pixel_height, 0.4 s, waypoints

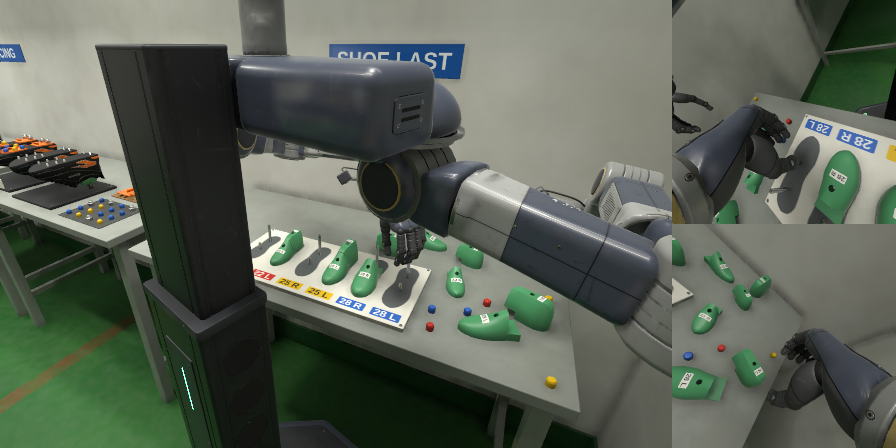R 443 390 590, 0 100 0, 36 0 93, 61, tips 15 9 124, 21 85 125, 4 84 125, -13 85 122, -28 87 109. L 131 421 685, -1 100 0, -44 0 90, 29, tips 15 -25 124, 21 -69 125, 4 -69 125, -13 -70 122, -28 -72 109. Base. Camera 545, 0 45 89, 100 0 0

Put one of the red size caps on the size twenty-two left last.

R559266155500500500499t500500500i500500500m500500500r500500500l500500500 L430286104499544500501t500501500i500500500m500500500r500500500l500500500 B500500500
